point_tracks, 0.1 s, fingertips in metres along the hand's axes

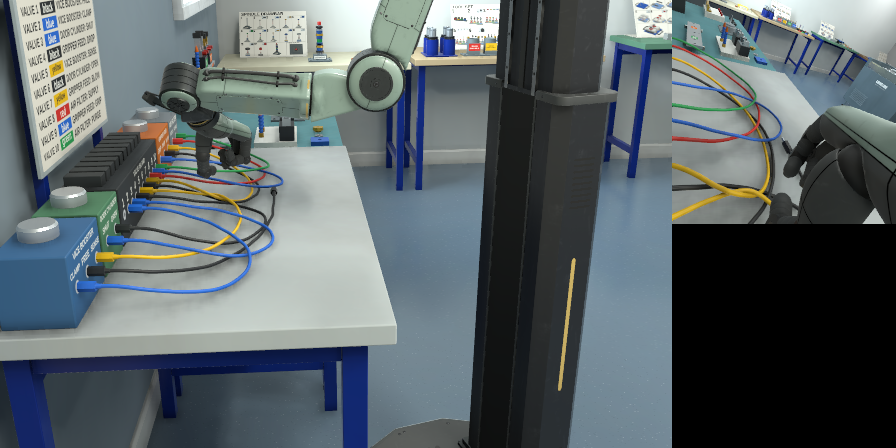R -241 -106 1492, -10 83 55, 59 -39 71, 10, tips 22 36 129, 23 77 131, 8 53 89, -14 48 80. Base. Camera 1357, -1 -94 -35
0: (220.1, 119.1, 1.427)
1: (213.9, 174.3, 1.481)
2: (224.1, 169.3, 1.503)
3 thumb: (0.022, 0.036, 0.129)
4 index: (0.023, 0.077, 0.131)
5 middle: (0.008, 0.053, 0.089)
6 ring: (-0.014, 0.048, 0.080)
base: (0.000, 0.000, 0.000)

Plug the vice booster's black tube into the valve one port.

0: (233.7, 116.2, 1.451)
1: (227.1, 170.0, 1.508)
2: (238.5, 165.9, 1.527)
3 thumb: (0.022, 0.035, 0.129)
4 index: (0.023, 0.077, 0.130)
5 middle: (0.008, 0.053, 0.090)
